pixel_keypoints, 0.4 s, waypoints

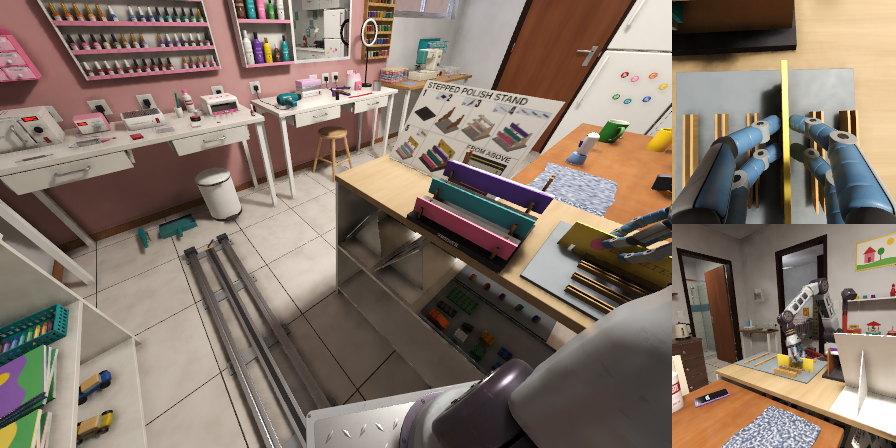R 598 49 470, -21 53 82, 78 -42 47, 7, tips 18 -10 147, 18 12 147, -18 13 147, -18 -9 147. Base. Camera 407, 0 -75 -66

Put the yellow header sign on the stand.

R864485498781537502783530496t500513494i500481491m500482491r500520490 B500500500
